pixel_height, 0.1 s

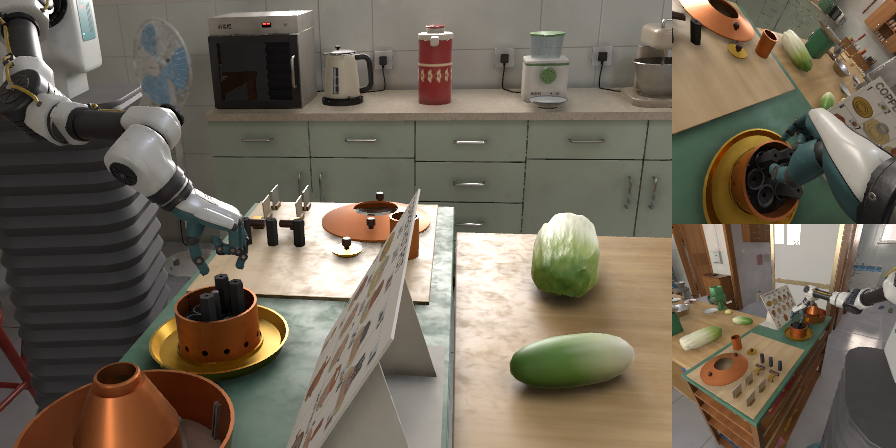R -202 438 981, 1 100 0, 96 -1 29, 26, tips 15 18 124, 15 75 125, 6 43 74, -10 40 66, -22 39 59. Base. Camera 567, -1 36 93, 100 4 0

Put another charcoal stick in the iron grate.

R229241153500499500501t500500500i500501500m500500501r500500500l501500500 B500500500
